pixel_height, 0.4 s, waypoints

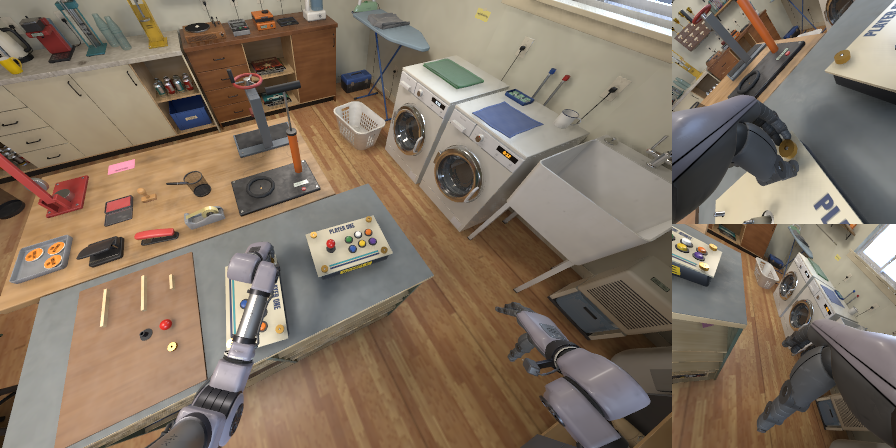R 459 661 81, 0 100 0, 20 0 98, 96, tips 15 -12 123, 26 105 124, 5 106 125, -16 106 122, -40 102 103. L -247 781 336, 1 100 -1, 9 -1 -100, 32, tips 15 -23 124, 23 -70 126, 5 -70 125, -11 -40 66, -27 -38 60. Base. Head 11 57. Camera 855, 0 84 54, 100 0 0

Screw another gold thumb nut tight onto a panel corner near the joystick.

R507331194500500500500 L269260074500400501499t500500500i501499500m500500500r500500500l500500499 B500500500 E499500
